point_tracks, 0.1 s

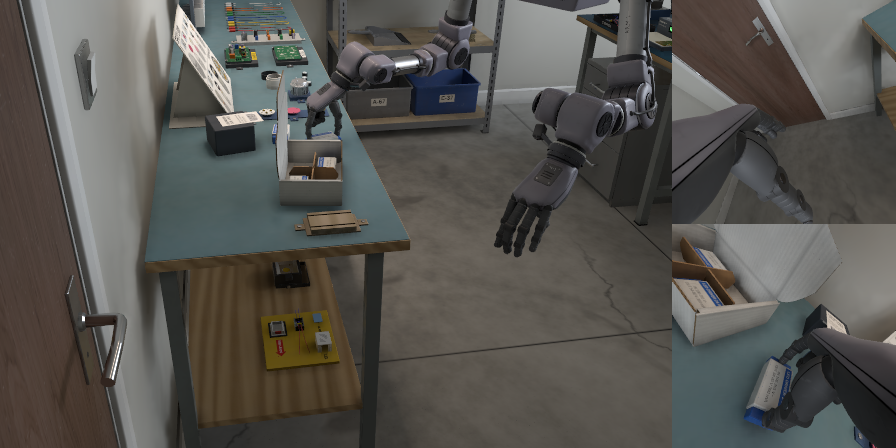R -37 -251 1884, -1 87 50, -94 17 -31, 47, tips 14 5 125, 24 88 127, 5 45 64, -12 42 57, -28 39 52. L 336 16 1212, 0 86 51, 77 -32 55, 96, tips 15 12 123, 26 -105 124, 5 -106 125, -16 -106 122, -40 -102 103. Base. Camera 771, 0 -86 -51
0: (321.6, 90.5, 1.824)
1: (332.9, 130.8, 1.894)
2: (310.1, 133.8, 1.873)
3: (0.014, 0.005, 0.125)
4: (0.024, 0.088, 0.127)
5: (0.005, 0.045, 0.064)
6: (-0.012, 0.042, 0.057)
7: (-0.028, 0.039, 0.052)
10: (534.2, 171.0, 1.151)
11: (543.7, 221.5, 1.244)
12: (503.1, 242.7, 1.180)
13: (0.015, 0.012, 0.123)
14: (0.026, -0.105, 0.124)
15: (0.005, -0.106, 0.125)
16: (-0.016, -0.106, 0.122)
17: (-0.040, -0.102, 0.103)
base: (0.000, 0.000, 0.000)

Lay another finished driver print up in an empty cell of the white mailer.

0: (321.9, 89.8, 1.823)
1: (330.8, 130.4, 1.891)
2: (313.0, 132.8, 1.875)
3: (0.016, 0.019, 0.125)
4: (0.023, 0.074, 0.126)
5: (0.005, 0.045, 0.063)
6: (-0.012, 0.043, 0.056)
7: (-0.028, 0.040, 0.051)
10: (534.3, 171.0, 1.151)
11: (543.9, 221.5, 1.244)
12: (503.2, 242.7, 1.180)
